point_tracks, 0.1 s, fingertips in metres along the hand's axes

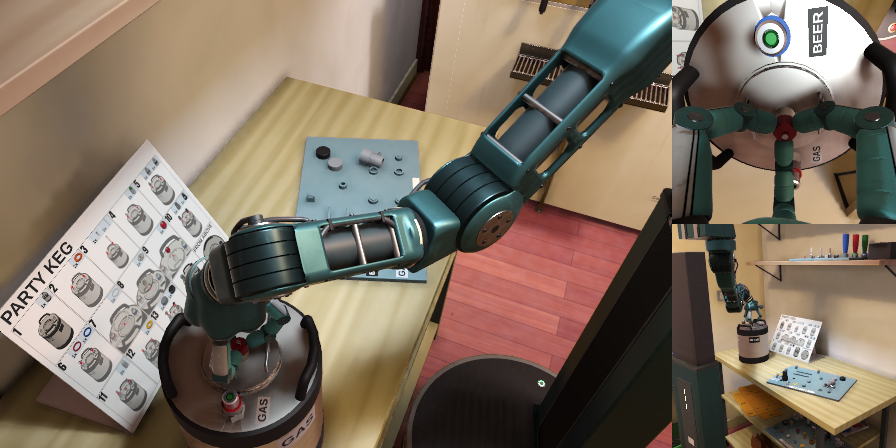R -124 161 744, -1 68 73, 79 45 -41, 18, tips 0 -16 136, 15 9 136, -15 9 135. Base. Camera 1705, 0 -68 -73
0: (225.8, 293.5, 0.655)
1: (227.8, 340.8, 0.751)
2: (249.0, 356.6, 0.736)
3 thumb: (0.000, -0.016, 0.136)
4 index: (0.015, 0.009, 0.136)
5 middle: (-0.015, 0.009, 0.135)
base: (0.000, 0.000, 0.000)

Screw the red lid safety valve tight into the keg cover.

0: (225.8, 293.8, 0.655)
1: (226.7, 340.2, 0.751)
2: (250.1, 357.9, 0.734)
3 thumb: (0.000, -0.019, 0.136)
4 index: (0.017, 0.010, 0.136)
5 middle: (-0.017, 0.010, 0.135)
